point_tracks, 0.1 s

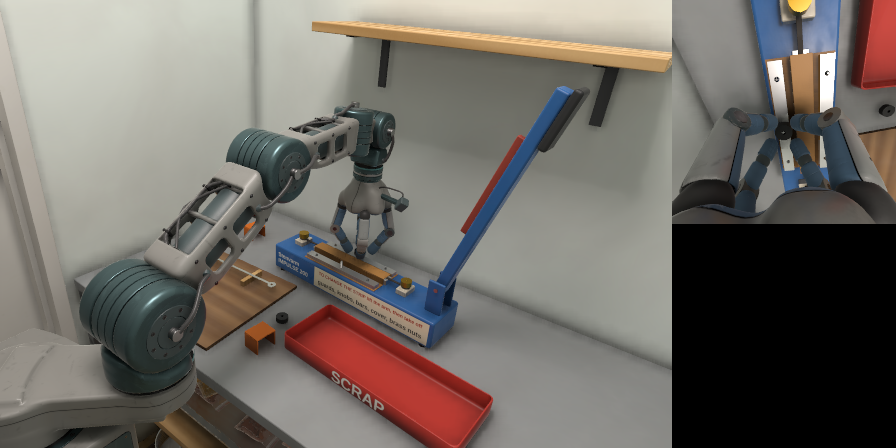R 53 48 1010, -6 90 44, -100 -7 1, 31, tips 0 -25 158, 25 0 157, 0 25 158, -25 0 158. Base. Camera 587, 6 -90 -44
0: (364.5, 194.3, 0.957)
1: (371.1, 245.9, 1.010)
2: (347.9, 244.1, 1.010)
3: (0.000, -0.025, 0.158)
4: (0.025, 0.000, 0.157)
5: (0.000, 0.025, 0.158)
6: (-0.025, 0.000, 0.158)
base: (0.000, 0.000, 0.000)

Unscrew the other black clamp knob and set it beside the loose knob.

0: (364.2, 194.2, 0.958)
1: (370.6, 247.6, 1.003)
2: (348.7, 242.6, 1.018)
3: (0.000, -0.024, 0.158)
4: (0.025, 0.000, 0.158)
